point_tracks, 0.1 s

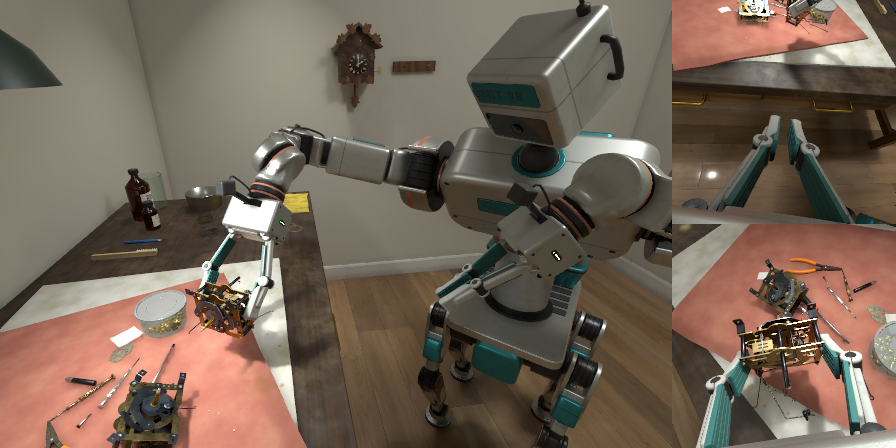R -177 128 574, -28 92 -27, -91 -16 38, 87. L 178 112 543, -73 61 31, 4 -41 91, 12. Camera 468, -2 -91 -41
0: (251.7, 232.9, 0.606)
1: (253.4, 309.4, 0.553)
2: (201.8, 293.2, 0.594)
10: (518.9, 249.6, 0.506)
11: (447.3, 289.0, 0.558)
12: (452.7, 301.5, 0.528)

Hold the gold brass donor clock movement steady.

0: (248.2, 230.3, 0.611)
1: (259.2, 303.4, 0.563)
2: (204.9, 295.7, 0.584)
10: (519.0, 249.5, 0.506)
11: (447.4, 288.9, 0.558)
12: (452.8, 301.4, 0.528)
